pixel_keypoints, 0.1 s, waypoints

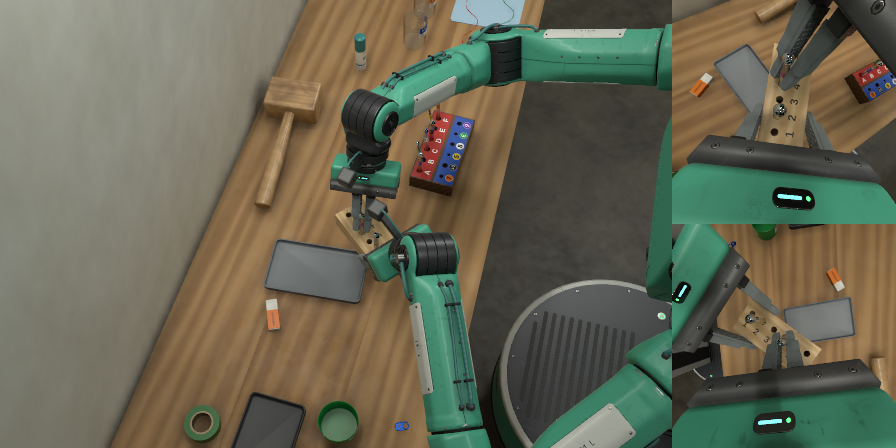R 46 -1 1307, -4 82 58, -98 -15 15, 8. L 80 45 1316, -28 -2 96, 84 -49 23, 60. Camera 1311, -5 -50 -86

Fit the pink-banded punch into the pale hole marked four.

R529411501539501501512495503 L569541499561522499527551500
